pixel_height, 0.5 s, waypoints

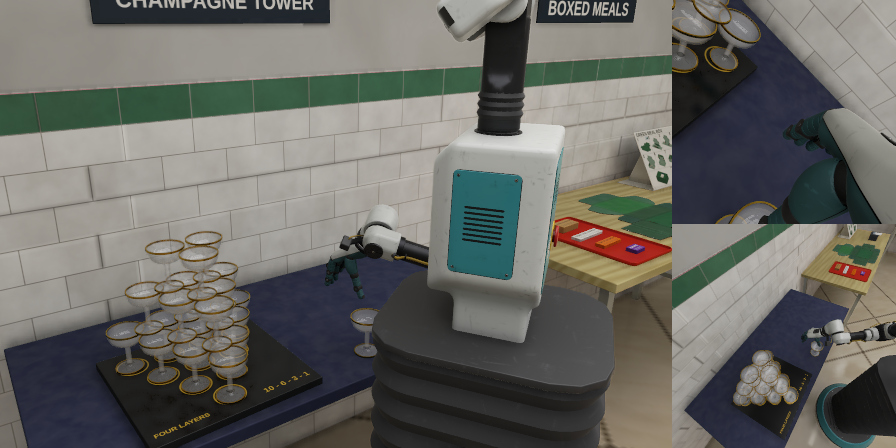R 21 639 1332, 0 100 0, -71 -1 71, 96, tips 15 -11 123, 21 103 125, 4 105 125, -13 106 122, -28 103 103. Base. Camera 825, 0 33 94, 100 0 0

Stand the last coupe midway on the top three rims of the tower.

R345286184500500500500t500499500i500502500m500500500r500501500l500501500 B504511481
